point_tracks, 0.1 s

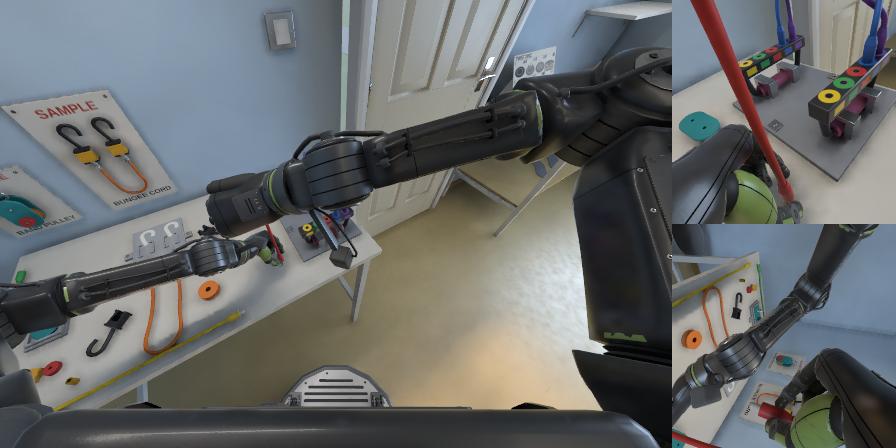R -163 -20 385, -42 -12 90, -85 41 -34, 3, tips 17 33 124, 16 58 126, 7 45 63, -10 43 55, -22 41 50. L -164 95 658, 44 57 70, 5 76 -65, 14, tips 15 -26 124, 15 -67 125, 6 -44 75, -10 -40 66, -21 -39 60. Base. Head 0 50. Camera 1389, 0 -64 -77
0: (243.9, 218.8, 0.277)
1: (246.9, 208.7, 0.389)
2: (233.4, 214.1, 0.381)
3: (0.017, 0.033, 0.124)
4: (0.016, 0.058, 0.126)
5: (0.007, 0.045, 0.063)
6: (-0.010, 0.043, 0.055)
7: (-0.022, 0.041, 0.050)
10: (250.5, 233.5, 0.574)
11: (278.5, 260.4, 0.646)
12: (279.8, 250.4, 0.669)
13: (0.015, -0.026, 0.124)
14: (0.015, -0.067, 0.125)
15: (0.006, -0.044, 0.075)
16: (-0.010, -0.040, 0.066)
17: (-0.021, -0.039, 0.060)
base: (0.000, 0.000, 0.000)
head: (0.001, 0.872)

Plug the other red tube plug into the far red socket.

0: (243.7, 218.9, 0.277)
1: (245.8, 209.2, 0.389)
2: (234.3, 213.7, 0.382)
3: (0.017, 0.046, 0.121)
4: (0.018, 0.046, 0.121)
5: (0.007, 0.044, 0.063)
6: (-0.010, 0.042, 0.056)
7: (-0.021, 0.041, 0.050)
10: (249.5, 233.3, 0.574)
11: (277.6, 259.5, 0.649)
12: (278.7, 250.8, 0.668)
13: (0.015, -0.031, 0.124)
14: (0.015, -0.063, 0.125)
15: (0.006, -0.043, 0.075)
